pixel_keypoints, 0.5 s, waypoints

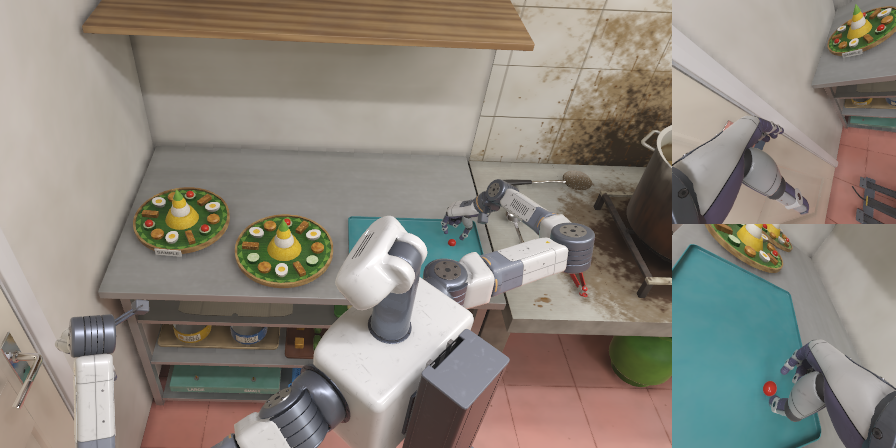R 369 29 1775, -4 73 68, -87 -36 34, 22, tips 15 21 125, 15 72 126, 7 44 74, -10 40 66, -21 39 59. L -493 276 1174, -4 73 68, 72 50 -49, 96, tips 15 12 123, 21 -106 124, 4 -106 125, -13 -107 122, -28 -104 102. Base. Camera 1268, 4 -73 -68

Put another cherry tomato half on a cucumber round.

R621481513622528511607519513t500500500i500500500m500500500r499501500l500500500 L247644500 B500500500
